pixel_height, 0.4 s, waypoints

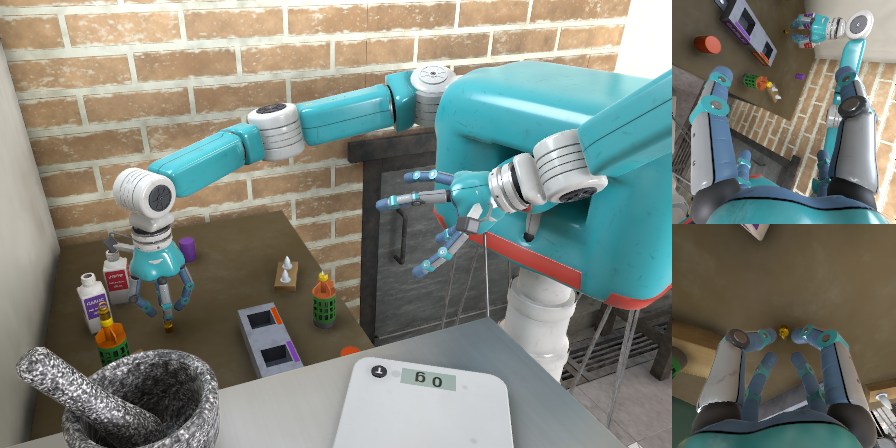R -293 536 721, -1 100 0, 90 1 44, 28, tips 0 -21 123, 20 0 123, 0 21 124, -21 0 123. L 112 335 649, -75 54 38, -66 -59 -46, 126, tips 0 73 123, 73 0 123, 0 -73 123, -73 0 123. Base. Camera 587, 0 46 89, 100 0 0

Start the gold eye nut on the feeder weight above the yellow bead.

R167323015500500500498t500501500i499500500m500499500r501500500 L415221251 B500500500
